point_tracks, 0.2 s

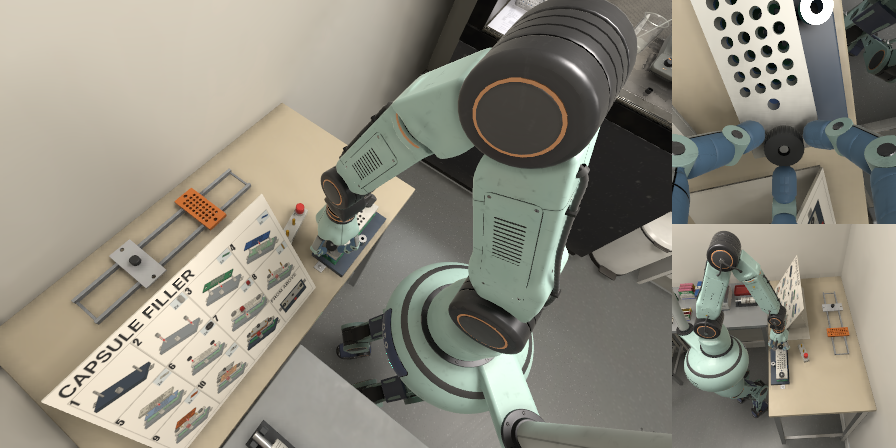R -10 47 813, -13 47 87, 15 88 -45, 31, tips 0 -24 146, 20 12 147, -20 12 146. Base. Camera 812, 13 -47 -87
0: (337.6, 218.3, 0.708)
1: (329.1, 233.3, 0.824)
2: (332.3, 253.0, 0.801)
3: (0.000, -0.024, 0.146)
4: (0.020, 0.012, 0.147)
5: (-0.020, 0.012, 0.146)
base: (0.000, 0.000, 0.000)

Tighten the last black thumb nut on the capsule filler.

0: (337.5, 218.3, 0.708)
1: (325.9, 234.0, 0.822)
2: (335.5, 252.2, 0.803)
